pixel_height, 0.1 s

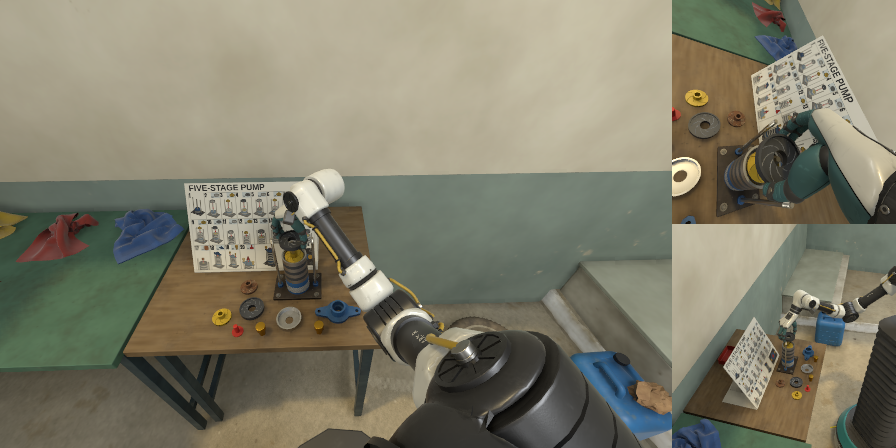R -124 538 560, -1 100 -2, -84 0 54, 65, tips 15 5 125, 24 85 125, 6 86 125, -10 42 56, -22 41 51. Base. Head -42 41. Camera 756, 0 65 76, 100 0 0

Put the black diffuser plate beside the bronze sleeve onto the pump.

R291245191500500500486t500509500i499495500m500496499r500499501l500500500 B500500500
